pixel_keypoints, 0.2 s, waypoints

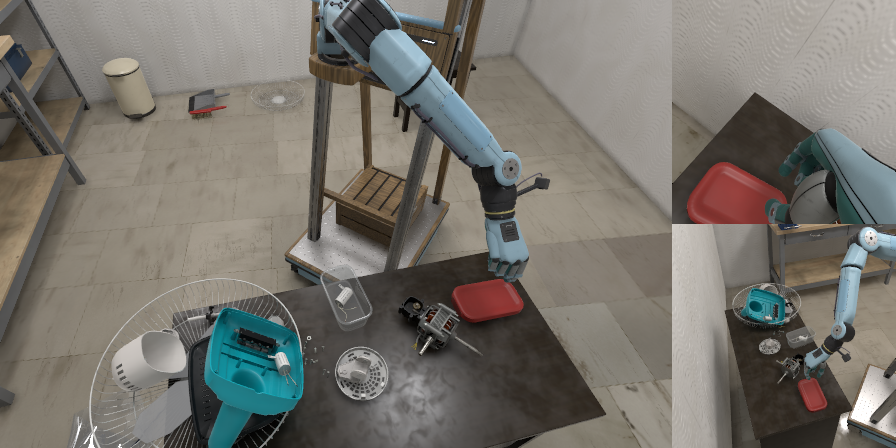R 381 104 853, 6 67 74, 19 72 -67, 16, tips 15 25 124, 15 69 125, 6 43 74, -10 40 66, -21 39 60. Camera 854, -1 -67 -74

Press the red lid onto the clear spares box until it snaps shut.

R675536544656571542666594539t500500500i500500500m500500500r499500500l501500499
